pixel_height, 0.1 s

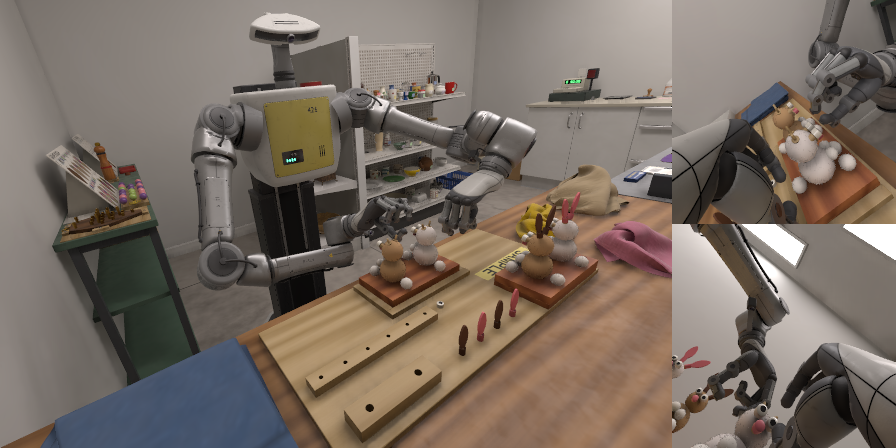R 141 314 686, 60 16 -78, 34 -94 6, 9, tips 17 33 122, 18 69 124, 7 47 80, -11 43 71. L 245 326 649, -14 99 -6, 85 15 51, 11, tips 16 -31 122, 18 -70 123, 7 -47 80, -11 -43 71. Base. Camera 441, -4 39 92, 100 9 0

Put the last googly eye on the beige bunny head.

R403218145503499506501t500500500i500500500m500500501r500500499 L452242112499517497501t500500500i500500500m500500500r500500499 B500500500
